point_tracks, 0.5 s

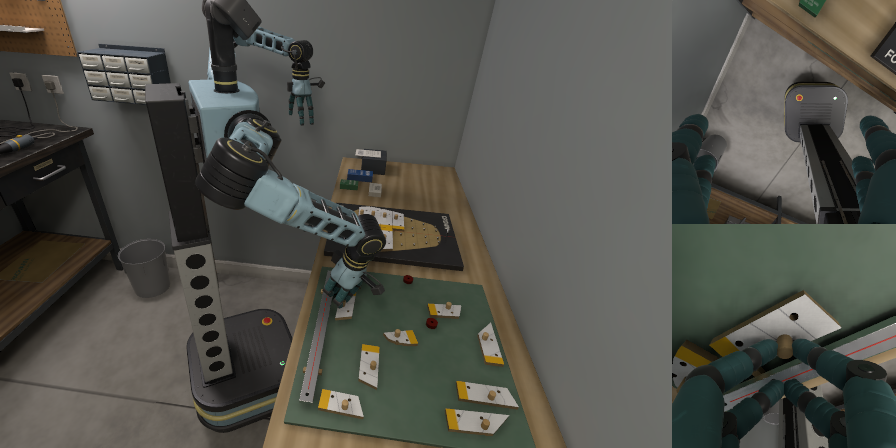R 6 180 898, -26 71 65, -62 39 -68, 9, tips 19 -12 131, 19 13 132, -19 6 131, -19 -7 130. L -131 -402 1340, -5 84 54, 40 51 -76, 112, tips 19 66 131, 19 -66 131, -19 -66 131, -19 66 131. Base. Camera 678, 5 -84 -54
0: (351.7, 264.4, 0.819)
1: (341.1, 291.8, 0.908)
2: (334.0, 297.9, 0.888)
3: (0.019, -0.012, 0.131)
4: (0.019, 0.013, 0.132)
5: (-0.019, 0.006, 0.131)
6: (-0.019, -0.007, 0.130)
10: (299.8, 81.4, 1.275)
11: (306.0, 120.5, 1.289)
12: (294.3, 110.6, 1.390)
13: (0.019, 0.066, 0.131)
14: (0.019, -0.066, 0.131)
15: (-0.019, -0.066, 0.131)
16: (-0.019, 0.066, 0.131)
base: (0.000, 0.000, 0.000)

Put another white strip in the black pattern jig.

0: (353.5, 249.4, 0.798)
1: (341.4, 279.9, 0.884)
2: (336.4, 284.0, 0.870)
3: (0.019, -0.008, 0.130)
4: (0.019, 0.007, 0.129)
5: (-0.019, 0.003, 0.129)
6: (-0.019, -0.003, 0.129)
10: (299.7, 81.4, 1.275)
11: (305.9, 120.4, 1.290)
12: (294.2, 110.6, 1.390)
